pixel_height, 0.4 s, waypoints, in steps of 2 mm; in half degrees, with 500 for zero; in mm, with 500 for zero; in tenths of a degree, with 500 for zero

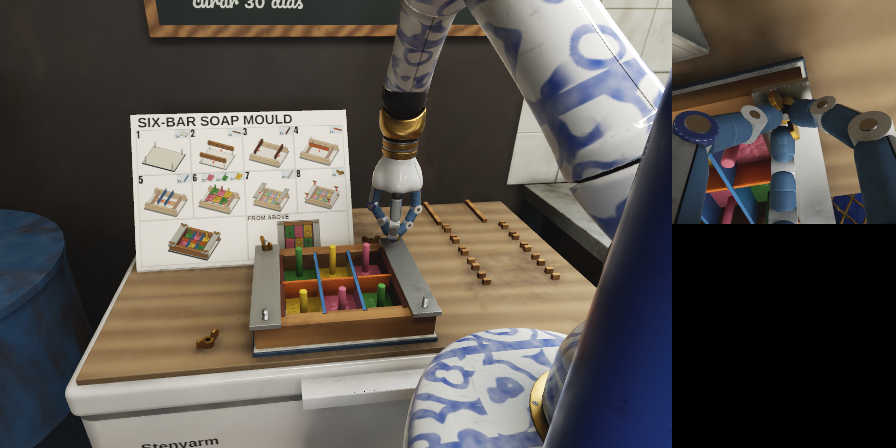R 109 390 724, -1 100 1, 81 1 -59, 8, tips 0 -10 144, 11 6 145, -12 6 146. Base. Camera 1336, 0 46 89, 100 -1 0

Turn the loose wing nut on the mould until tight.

R392231471499577500515t500490502i506504501m495504501
